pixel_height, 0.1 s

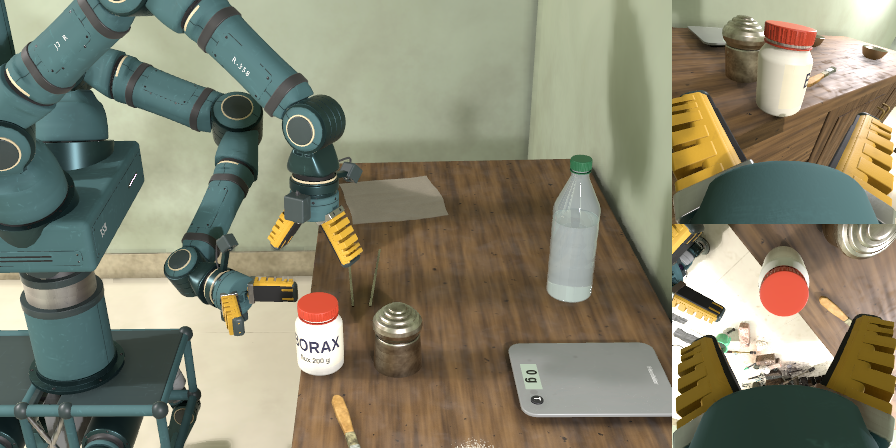R -56 628 1119, -4 100 -8, 87 0 -50, 82. L -136 767 1187, 76 0 -65, -65 0 -76, 85. Camera 824, -2 46 89, 100 4 0

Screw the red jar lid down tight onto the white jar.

R313248203500500500499 L269309057500500500499
